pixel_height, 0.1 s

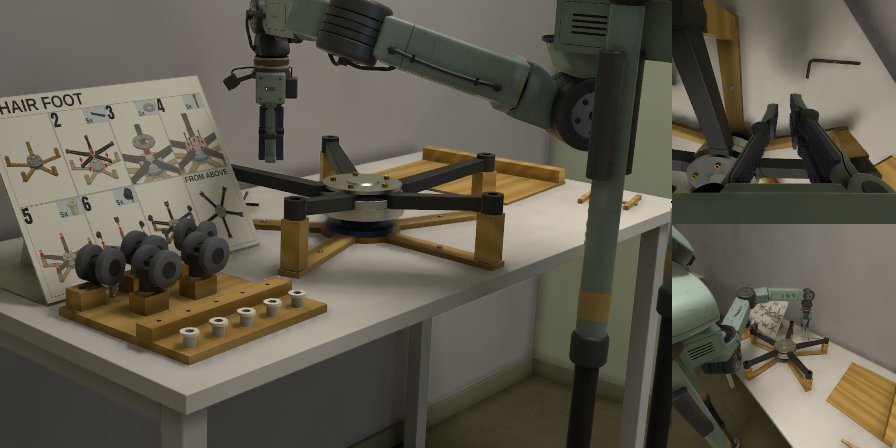R -107 399 1948, 1 100 0, -2 0 100, 15. Base. Camera 513, 1 26 96, 100 -3 0

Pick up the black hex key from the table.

R261156100500448501500 B500500500
